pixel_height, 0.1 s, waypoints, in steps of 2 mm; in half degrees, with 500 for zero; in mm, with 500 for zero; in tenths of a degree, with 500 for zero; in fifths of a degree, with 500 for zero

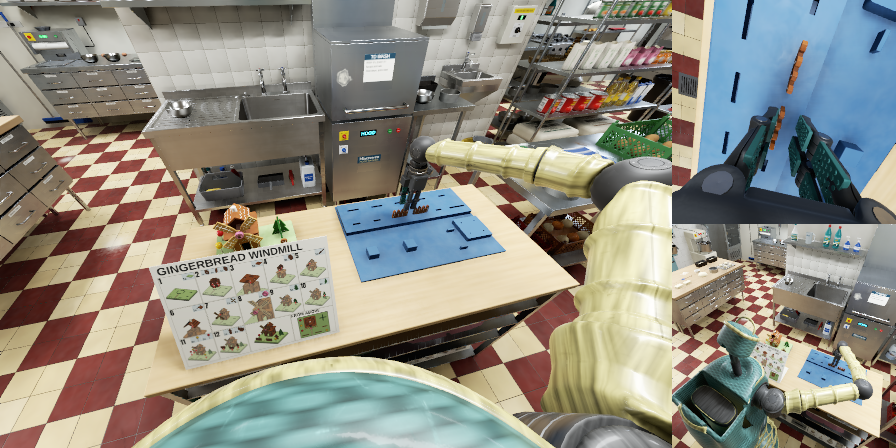R 290 624 740, -1 100 -1, 24 0 -97, 26. Base. Head -8 45. Camera 1568, 0 71 70, 100 0 0

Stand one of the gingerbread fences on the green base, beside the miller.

R419200469501492499500 E500500
